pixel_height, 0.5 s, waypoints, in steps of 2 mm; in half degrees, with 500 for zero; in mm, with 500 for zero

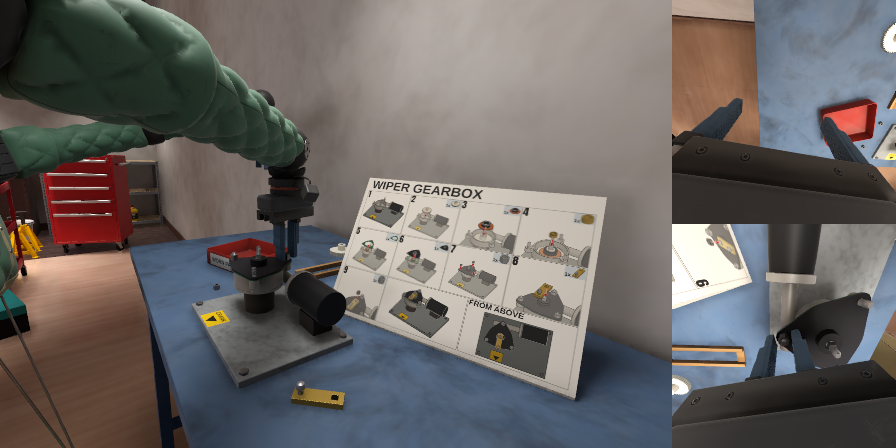R -95 207 641, 0 100 0, -63 0 -78, 22. L -259 59 1185, 0 100 0, 44 0 -90, 110. Camera 1183, 1 22 98, 100 -3 0

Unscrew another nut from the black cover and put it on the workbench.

R286252488500622500500 L262164562500500500500
